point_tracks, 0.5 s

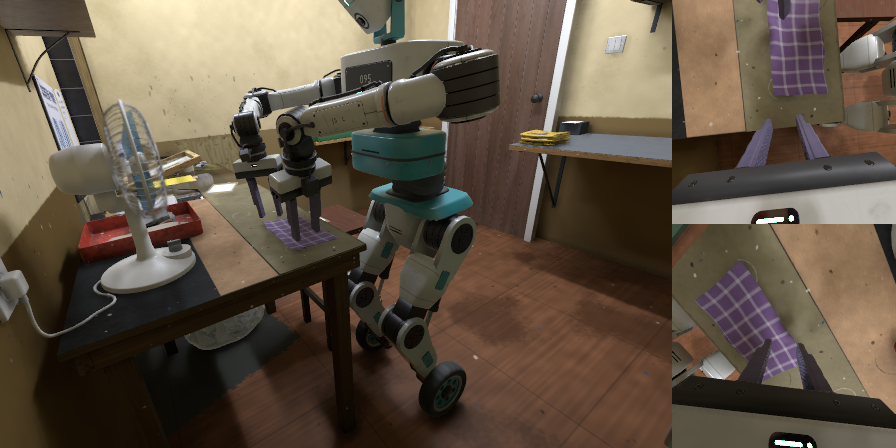R -197 -35 960, 16 89 42, -97 8 21, 46. L -72 16 766, 1 78 62, 80 -38 47, 44. Base. Camera 1134, -6 -92 -38
0: (259.2, 173.0, 0.909)
1: (280.0, 210.3, 0.953)
2: (259.5, 212.1, 0.967)
10: (301.1, 186.9, 0.691)
11: (315.9, 224.4, 0.781)
12: (293.4, 234.8, 0.751)
base: (0.000, 0.000, 0.000)

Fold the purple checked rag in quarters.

0: (271.2, 174.1, 0.908)
1: (287.9, 213.9, 0.940)
2: (270.7, 212.0, 0.972)
10: (319.2, 187.8, 0.671)
11: (328.4, 225.1, 0.765)
12: (306.1, 235.2, 0.733)
